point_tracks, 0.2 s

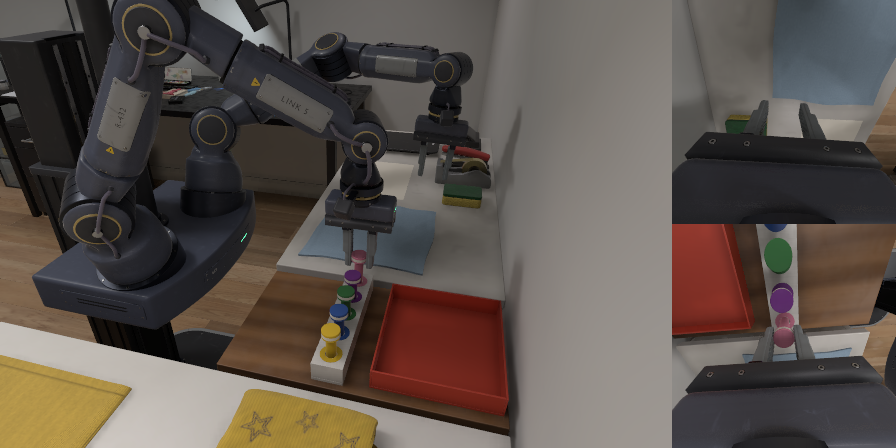R 41 61 775, 0 86 51, -97 -13 23, 27. L 223 -119 1009, -7 88 46, -96 -18 20, 44. Base. Camera 529, -1 -86 -51
0: (360.2, 196.9, 0.714)
1: (371.5, 259.7, 0.770)
2: (345.6, 255.8, 0.780)
10: (441.8, 118.9, 0.953)
11: (418.2, 168.7, 1.015)
12: (446.3, 173.1, 1.002)
base: (0.000, 0.000, 0.000)

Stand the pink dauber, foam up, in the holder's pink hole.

0: (359.9, 199.9, 0.718)
1: (363.8, 261.1, 0.776)
2: (352.7, 259.4, 0.781)
